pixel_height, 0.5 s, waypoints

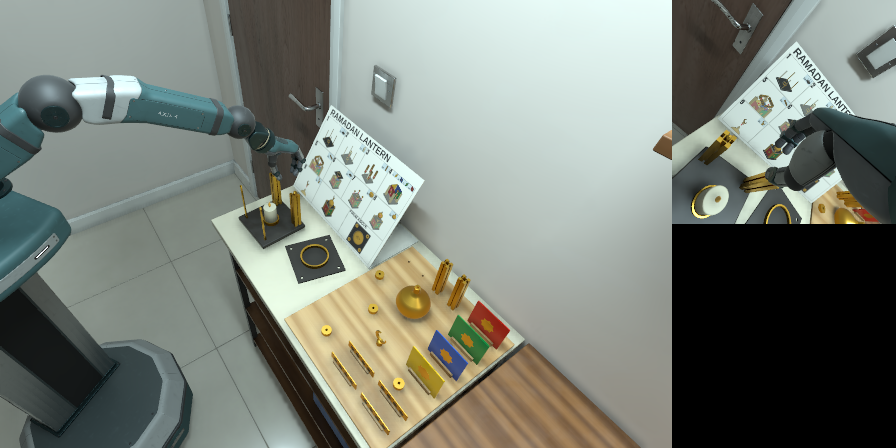R -118 750 886, 4 100 -5, 82 0 57, 31, tips 15 24 124, 24 70 125, 7 70 125. Base. Camera 943, 2 73 68, 100 -3 0

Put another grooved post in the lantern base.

R305192186490498493501t499500500i500500500m500500500 B500500500
